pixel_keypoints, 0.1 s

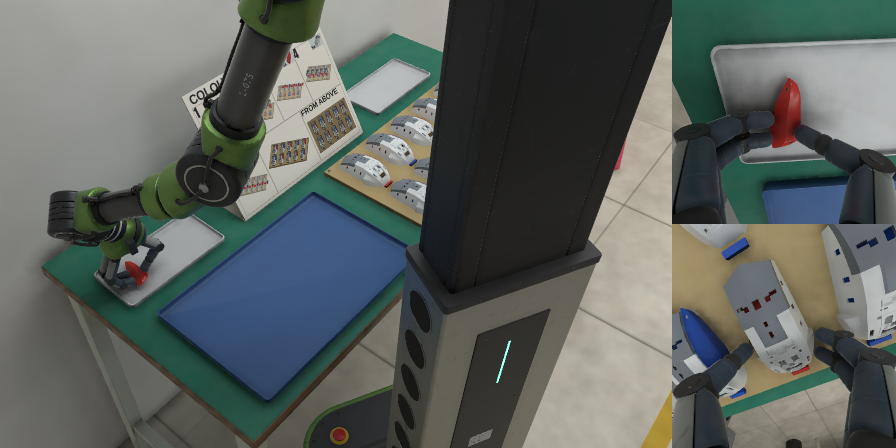R 389 -222 1675, -1 69 73, 87 -35 35, 68, tips 0 -43 145, 12 42 146, -12 41 146. L -403 105 1373, 3 69 72, 74 -50 44, 20, tips 0 19 129, 12 -18 131, -12 -18 131. Base. Camera 1050, 0 -71 -70

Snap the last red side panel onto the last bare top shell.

R664306501640375501670358502t500499500i500500500m500499500 L274523485298577485283590486t500498500i500501500m500501500 B500500500
